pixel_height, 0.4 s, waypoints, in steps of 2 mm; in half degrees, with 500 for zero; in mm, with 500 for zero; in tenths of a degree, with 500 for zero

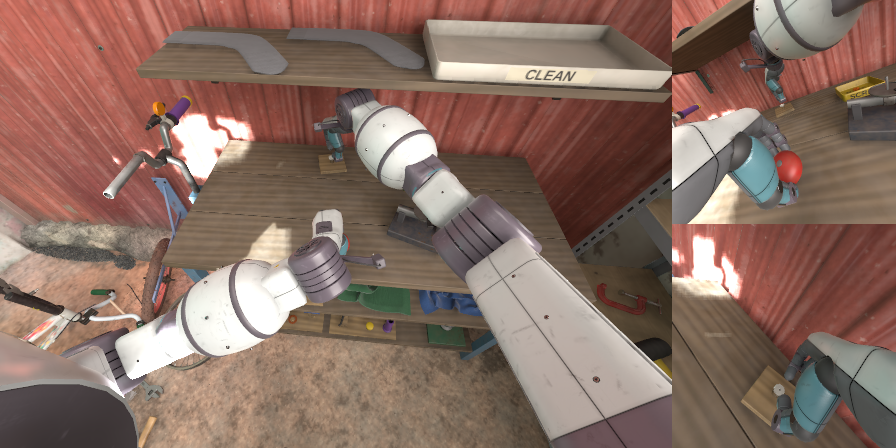R -8 585 751, -1 100 0, -29 -1 96, 15, tips 24 33 133, 26 83 135, 9 54 93. L 3 580 390, 13 95 27, 18 24 -95, 50, tips 22 -22 153, 34 -92 155, 9 -93 154. Base. Camera 1439, 0 79 61, 100 0 0

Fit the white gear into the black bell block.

R332157415500500500501t500501500i499500500m500500499 L336241429500500500486t502474495i498512498m500513497 B500500500
